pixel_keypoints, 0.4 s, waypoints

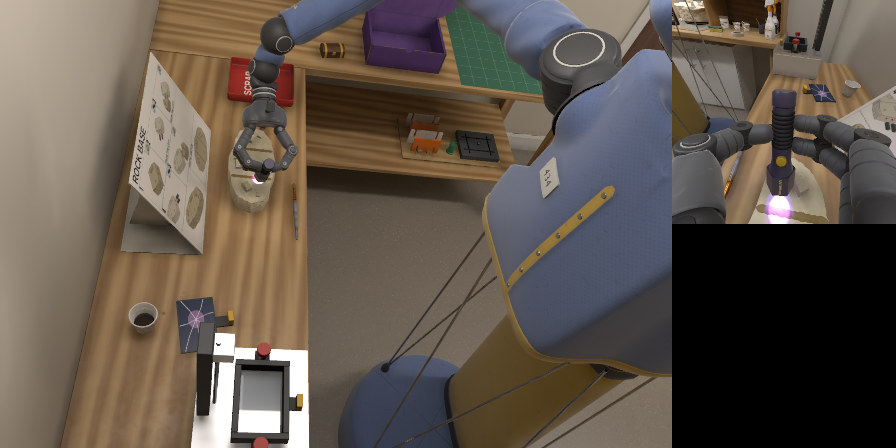R -173 -130 1490, 3 99 -16, -97 -1 -25, 19, tips 0 -23 158, 15 19 160, -15 19 160. Base. Camera 1290, 18 -58 -79

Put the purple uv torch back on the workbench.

R428370474433443494424443491t500519488i500485493m500484492 B500500500
